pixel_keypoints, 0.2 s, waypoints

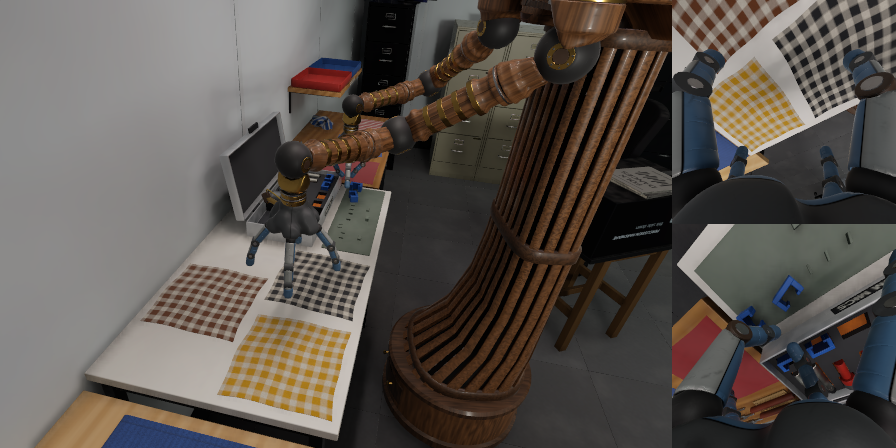R 47 -210 1697, -6 85 53, -100 -7 0, 20, tips 0 -20 179, 146 0 158, 0 19 179, -146 0 158. L -108 99 1040, -6 85 53, 2 -53 85, 195, tips 0 110 179, 110 0 179, 0 -110 179, -110 0 179. Base. Camera 1640, 6 -85 -53

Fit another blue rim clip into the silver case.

R517386491522427492509427490t500501500i500500500m500500500r500500500 L457497500461521500452598500 B500500500
